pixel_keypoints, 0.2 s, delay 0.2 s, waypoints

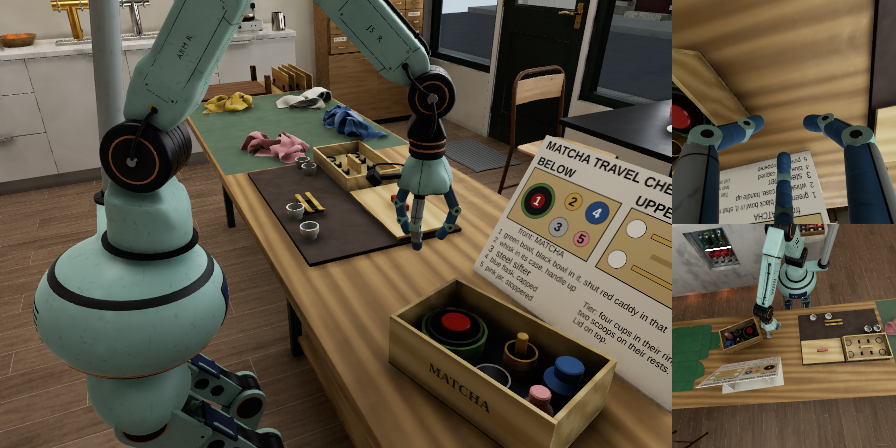R 154 17 909, 2 89 45, 36 -43 83, 52, tips 0 -34 146, 29 17 147, -30 17 147. Base. Camera 583, -2 -88 -47

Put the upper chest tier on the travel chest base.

R569389617560484619573465604t500500500i500500500m500500500 B500500500
